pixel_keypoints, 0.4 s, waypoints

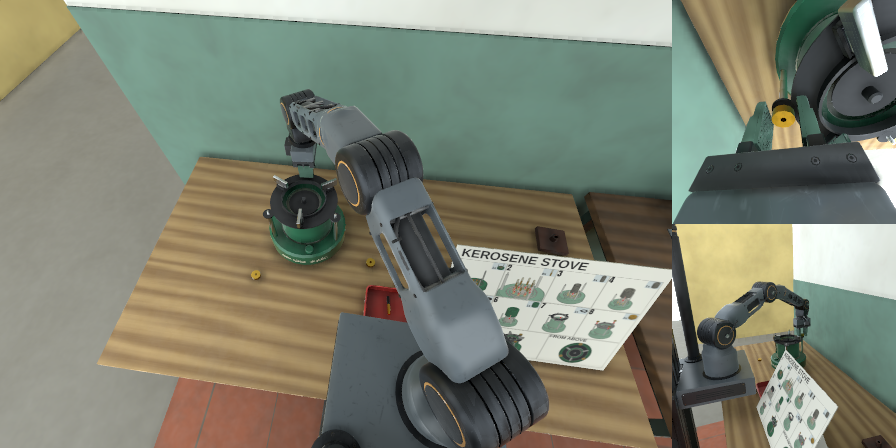R -78 -155 837, 1 53 85, -6 85 -53, 32. Base. Head 9 58. Camera 820, 0 -52 -85

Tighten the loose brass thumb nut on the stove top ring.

R466363500464408494478421506 B500500500 E502498
